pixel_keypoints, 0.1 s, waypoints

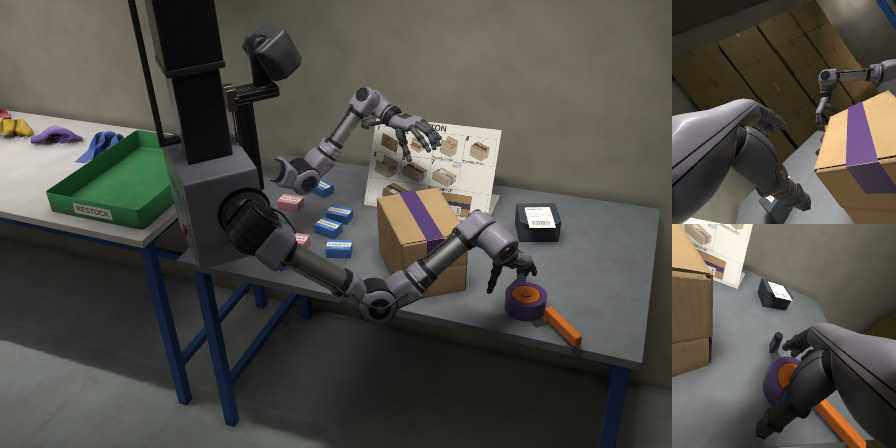R 435 141 1866, -3 76 64, 70 -44 56, 96, tips 15 -12 123, 26 106 124, 5 106 125, -16 106 122, -40 102 103. L 248 -211 2131, 43 90 1, -47 22 86, 96, tips 15 9 124, 25 -101 125, 5 -103 125, -16 -103 122, -38 -95 107. Base. Camera 2043, -7 -84 -54

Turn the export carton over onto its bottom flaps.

R668531497647598499668559502t500500500i500500500m500500500r500501500l500500500 L560351512567413511588397511t500503500i501497499m500497500r500497500l499494498 B500500500
